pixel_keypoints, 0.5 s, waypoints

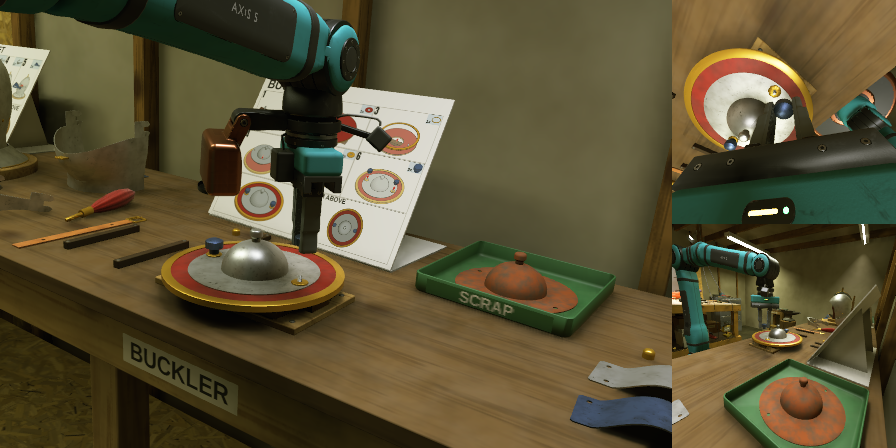R -40 19 789, -8 96 28, 34 29 -90, 23. Camera 342, 7 -96 -28

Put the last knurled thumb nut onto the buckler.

R472392525462525509471532540
